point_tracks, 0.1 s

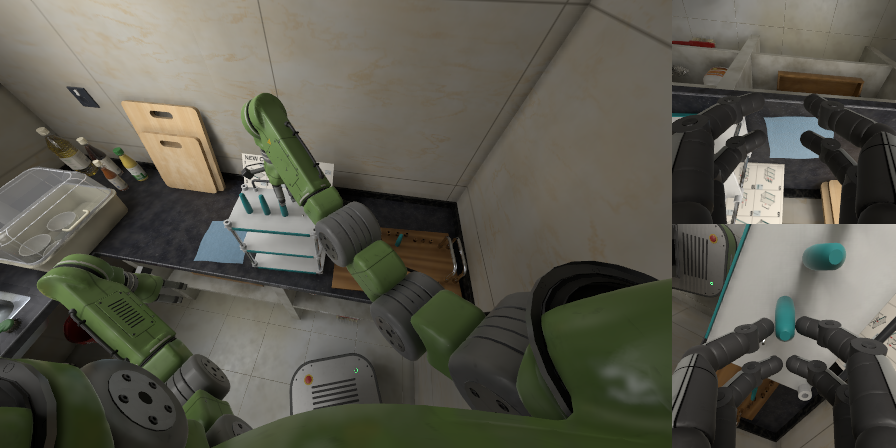R -152 -81 683, 0 58 81, -43 -73 53, 17, tips 18 -15 147, 18 18 147, -18 9 144, -18 -9 144. L -485 200 658, 2 38 92, -99 -9 6, 32, tips 18 24 146, 18 -24 147, -18 -24 146, -18 24 146. Base. Camera 900, 0 -58 -81
0: (276.8, 165.1, 0.586)
1: (287.1, 200.4, 0.673)
2: (283.4, 192.3, 0.693)
3: (0.018, -0.015, 0.147)
4: (0.018, 0.018, 0.147)
5: (-0.018, 0.009, 0.144)
6: (-0.018, -0.009, 0.144)
10: (135.6, 286.3, 0.547)
11: (161.5, 290.2, 0.660)
12: (178.4, 292.1, 0.657)
13: (0.018, 0.024, 0.146)
14: (0.018, -0.024, 0.147)
15: (-0.018, -0.024, 0.146)
16: (-0.018, 0.024, 0.146)
base: (0.000, 0.000, 0.000)

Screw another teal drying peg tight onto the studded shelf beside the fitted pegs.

0: (275.6, 164.0, 0.592)
1: (289.4, 198.3, 0.682)
2: (278.7, 192.0, 0.697)
3: (0.018, -0.020, 0.147)
4: (0.018, 0.022, 0.146)
5: (-0.018, 0.018, 0.146)
6: (-0.018, -0.018, 0.146)
10: (135.6, 286.3, 0.547)
11: (161.5, 290.3, 0.660)
12: (178.3, 292.2, 0.657)
16: (-0.018, 0.023, 0.146)
